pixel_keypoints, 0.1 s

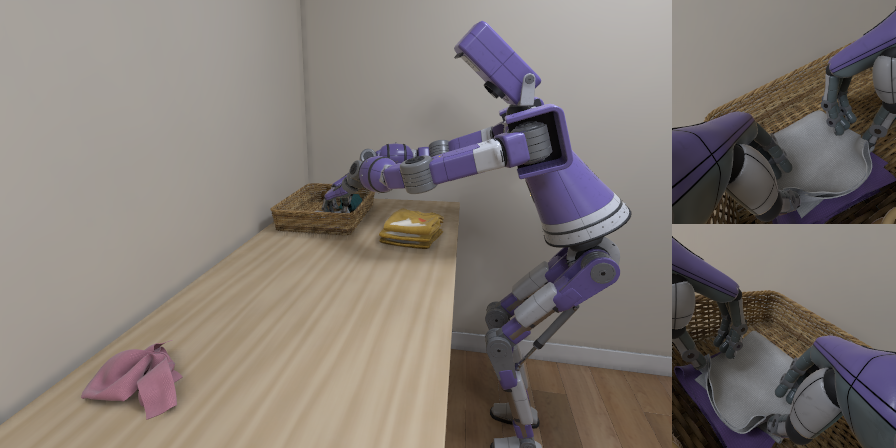R 21 -73 1785, -3 100 6, -99 -2 -11, 22, tips 15 28 125, 21 65 126, 4 65 125, -13 64 122. L 5 -39 1682, 3 84 54, 93 18 -33, 23, tips 15 -28 124, 21 -66 126, 4 -66 125, -13 -65 122. Base. Camera 1333, -3 -95 -30

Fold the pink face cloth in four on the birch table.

R505427500510472500498471499t500498500i500502500m500501500r500503500 L499441500507484499494482501t500501500i500500499m500500500r500499499
